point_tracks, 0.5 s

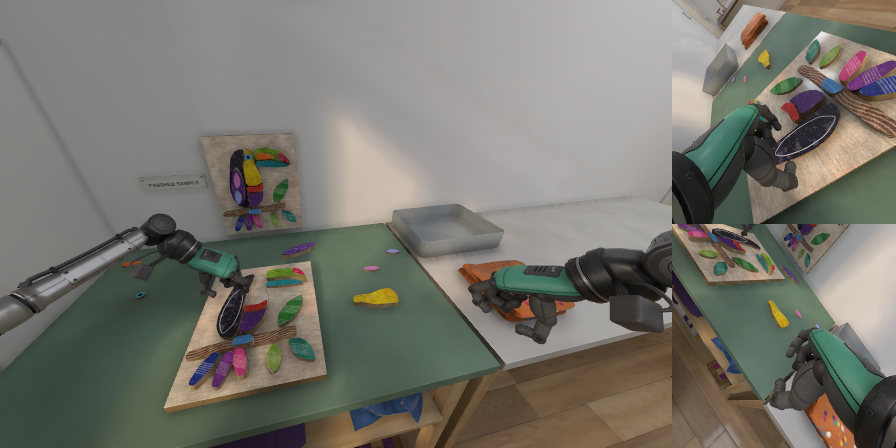R 285 171 388, 0 88 48, -61 -38 69, 23, tips 17 21 107, 16 73 107, 6 43 74, -10 41 66, -21 39 59. L -275 181 572, -1 85 52, -99 5 -10, 35, tips 15 -13 112, 15 -82 113, 6 -43 74, -10 -40 66, -21 -39 59. Base. Camera 1288, -1 -88 -48
0: (528.1, 267.4, 0.330)
1: (514.1, 330.3, 0.373)
2: (486.3, 313.5, 0.403)
3: (0.017, 0.021, 0.107)
4: (0.016, 0.073, 0.107)
5: (0.006, 0.043, 0.074)
6: (-0.010, 0.041, 0.066)
7: (-0.021, 0.039, 0.059)
10: (214.4, 257.7, 0.509)
11: (216.0, 294.9, 0.569)
12: (238.5, 293.1, 0.574)
13: (0.015, -0.013, 0.112)
14: (0.015, -0.082, 0.113)
15: (0.006, -0.043, 0.074)
16: (-0.010, -0.040, 0.066)
17: (-0.021, -0.039, 0.059)
base: (0.000, 0.000, 0.000)

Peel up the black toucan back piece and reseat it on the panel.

0: (528.0, 267.5, 0.330)
1: (514.1, 330.5, 0.373)
2: (486.1, 313.5, 0.403)
3: (0.017, 0.020, 0.107)
6: (-0.010, 0.041, 0.065)
10: (219.2, 257.0, 0.516)
11: (219.6, 295.7, 0.571)
12: (241.9, 293.9, 0.576)
15: (0.006, -0.044, 0.073)
16: (-0.010, -0.040, 0.065)
